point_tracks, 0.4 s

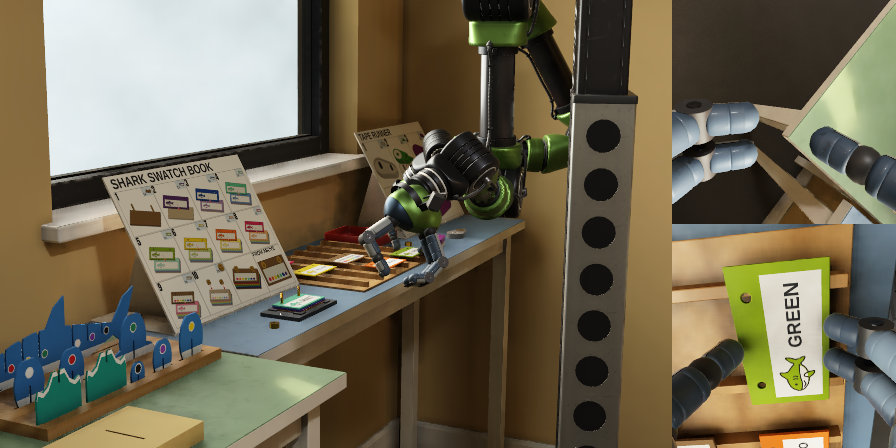R 171 48 2427, 0 98 17, 89 8 -45, 48, tips 0 -33 145, 12 32 146, -12 31 147. L 91 86 1576, -24 92 -31, -92 -31 -23, 27, tips 0 23 129, 12 -22 131, -12 -22 131. Base. Camera 1270, 0 -98 -18
0: (409.6, 192.5, 2.406)
1: (395.8, 242.7, 2.442)
2: (422.7, 245.2, 2.411)
3: (0.000, -0.033, 0.145)
4: (0.012, 0.032, 0.146)
5: (-0.012, 0.031, 0.147)
10: (413.1, 206.8, 1.613)
11: (381.5, 275.3, 1.570)
12: (410.1, 284.9, 1.581)
13: (0.000, 0.023, 0.129)
14: (0.012, -0.022, 0.131)
15: (-0.012, -0.022, 0.131)
base: (0.000, 0.000, 0.000)

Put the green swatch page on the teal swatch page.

0: (409.7, 193.9, 2.405)
1: (396.3, 244.2, 2.440)
2: (422.2, 246.6, 2.411)
3: (0.000, -0.029, 0.145)
4: (0.012, 0.028, 0.146)
5: (-0.012, 0.027, 0.147)
10: (413.2, 207.0, 1.612)
11: (381.3, 275.4, 1.570)
12: (410.4, 285.1, 1.581)
13: (0.000, 0.023, 0.130)
